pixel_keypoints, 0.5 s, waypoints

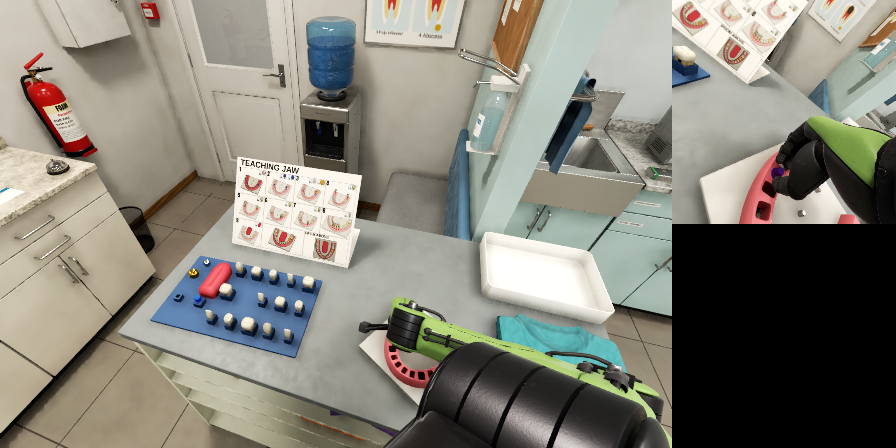R 154 266 785, 4 74 68, 26 -66 71, 18, tips 15 30 124, 23 63 125, 6 63 125, -10 40 66. Base. Head -42 42. Camera 781, 0 -74 -67

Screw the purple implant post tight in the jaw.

R564615500558663504559646497t500504500i500496500m500496500r500500499 B500500500
